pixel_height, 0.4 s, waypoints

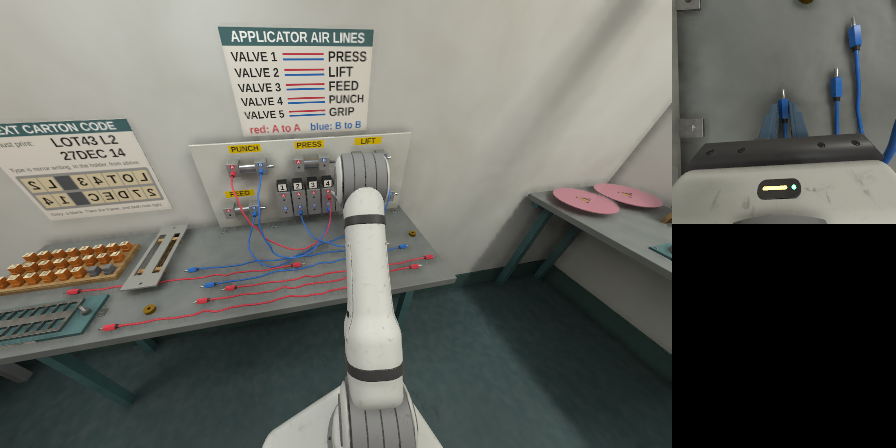R 134 580 724, 48 87 11, 25 -1 -97, 15. Base. Head -29 37. Camera 601, 0 60 80, 100 0 0

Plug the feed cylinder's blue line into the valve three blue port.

R363211116498474499486 B500500500
